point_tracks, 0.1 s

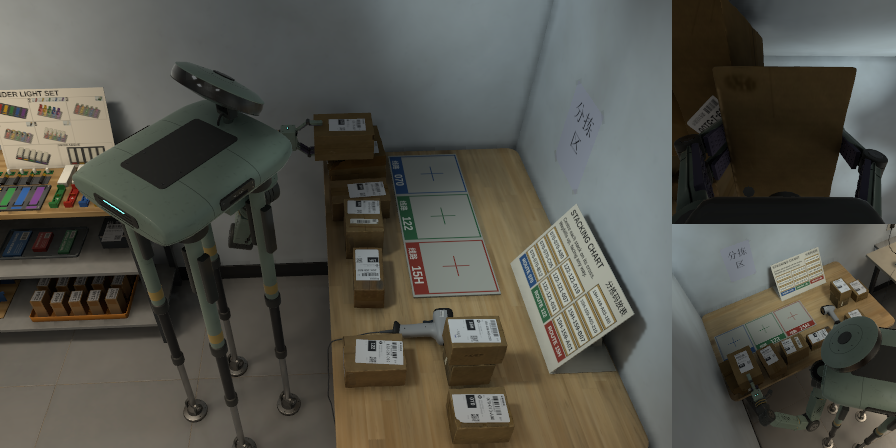R -54 -319 2128, 100 -3 3, 0 -73 -69, 108. Base. Camera 1438, -1 -73 -69
0: (287.6, 136.9, 2.125)
1: (320.7, 150.1, 2.172)
2: (320.0, 121.2, 2.084)
base: (0.000, 0.000, 0.000)

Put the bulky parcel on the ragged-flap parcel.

0: (287.1, 135.8, 2.120)
1: (320.4, 148.2, 2.165)
2: (319.5, 120.7, 2.082)
